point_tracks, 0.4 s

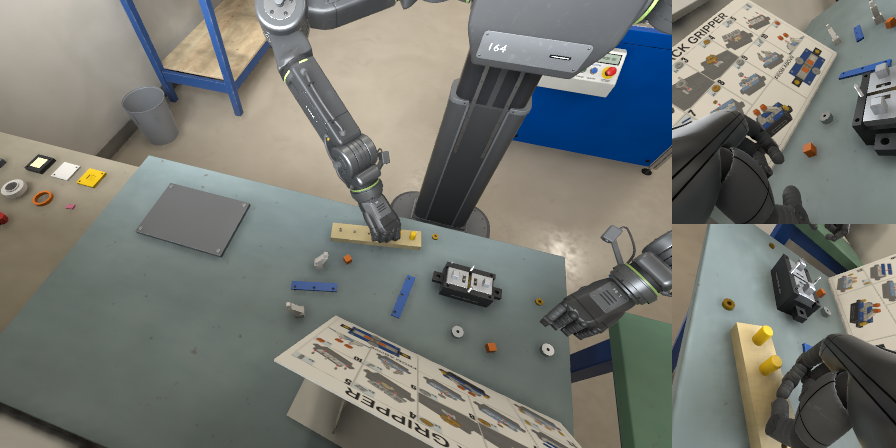R 105 25 765, 1 55 84, 61 66 -44, 0, tips 15 31 91, 16 44 92, 6 37 55, -8 33 50, -18 33 45. L 375 165 600, -20 59 79, 87 -26 41, 13, tips 14 -21 91, 14 -58 91, 5 -37 63, -8 -34 55, -18 -33 50. Base. Camera 677, -1 -54 -84
0: (388.9, 201.8, 0.664)
1: (379.3, 231.1, 0.769)
2: (385.4, 237.2, 0.760)
3: (0.015, 0.031, 0.091)
4: (0.016, 0.044, 0.092)
5: (0.006, 0.037, 0.055)
6: (-0.008, 0.033, 0.050)
7: (-0.018, 0.033, 0.045)
10: (607.0, 287.2, 0.505)
11: (556.3, 314.0, 0.607)
12: (544.6, 321.1, 0.593)
13: (0.014, -0.021, 0.091)
14: (0.014, -0.058, 0.091)
15: (0.005, -0.037, 0.063)
16: (-0.008, -0.034, 0.055)
17: (-0.018, -0.033, 0.050)
base: (0.000, 0.000, 0.000)

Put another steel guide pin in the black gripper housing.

0: (396.7, 194.4, 0.637)
1: (385.8, 225.6, 0.742)
2: (391.9, 232.0, 0.733)
3: (0.015, 0.036, 0.088)
4: (0.017, 0.039, 0.090)
5: (0.006, 0.037, 0.053)
6: (-0.008, 0.034, 0.048)
7: (-0.018, 0.034, 0.044)
10: (607.2, 287.2, 0.505)
11: (556.4, 313.9, 0.607)
12: (544.7, 321.0, 0.593)
13: (0.014, -0.021, 0.090)
14: (0.014, -0.057, 0.091)
17: (-0.017, -0.032, 0.050)
